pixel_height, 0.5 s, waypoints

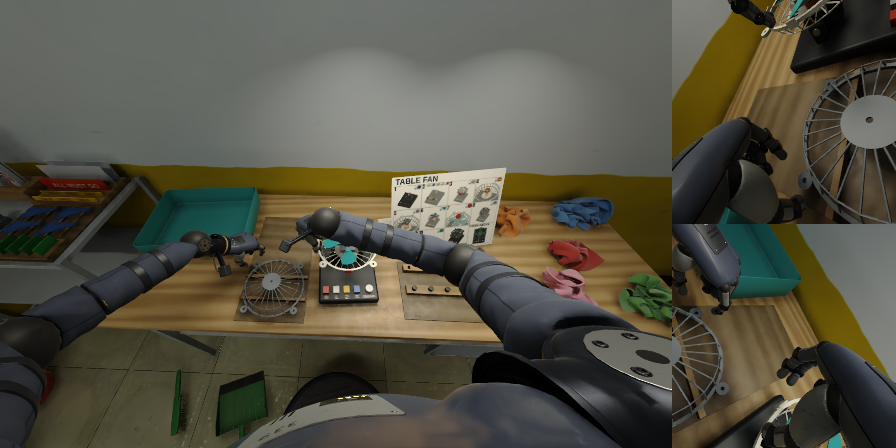R -81 588 408, 6 100 2, -56 1 83, 52, tips 15 13 124, 24 80 125, 7 80 126, -10 41 65, -22 39 59. L -287 677 402, -5 100 6, -73 0 -69, 29, tips 15 -17 124, 15 -77 125, 6 -44 74, -10 -40 66, -21 -39 60. Camera 751, 0 77 64, 100 0 0

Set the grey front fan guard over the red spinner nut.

R298259076502483499501t500500500i500500500m500500500r500500501l500500500 L252258075500500500501t500500500i500500500m500500500r500500500l500500500
